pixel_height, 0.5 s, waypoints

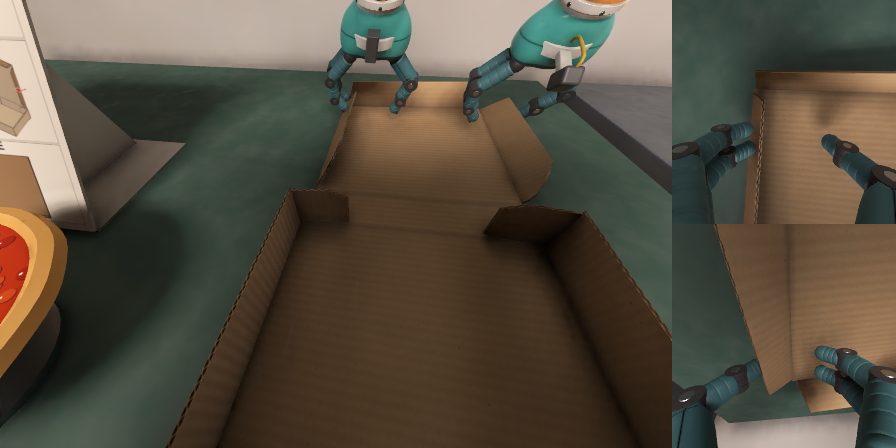R 266 173 380, 6 93 36, -98 -2 20, 52, tips 0 -29 138, 12 40 142, -12 40 142. L 54 175 423, 3 93 36, 98 4 -18, 71, tips 0 49 142, 12 -40 142, -12 -38 142. Base. Head 0 50. Camera 216, 0 77 64, 100 0 0

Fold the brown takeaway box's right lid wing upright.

R539078096501498504512t500488502i500499500m500500500 L364053115498505487494t500493498i500500500m500497500 B500500500
